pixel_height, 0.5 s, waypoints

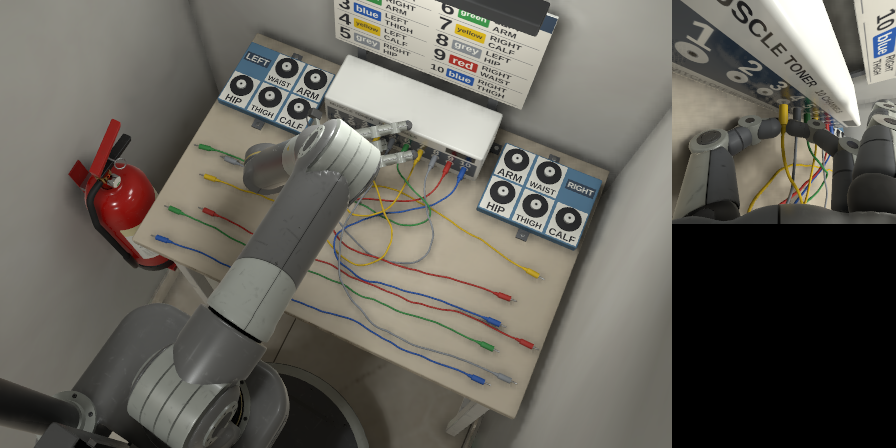R 45 1428 732, 79 46 41, 59 -76 -28, 4, tips 0 -16 157, 30 117 164, 0 12 159, -30 118 162. Base. Camera 1470, -3 93 36, 100 3 0

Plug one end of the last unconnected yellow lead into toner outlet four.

R377140044500500500496t500516491i500490506m500476485r500485510
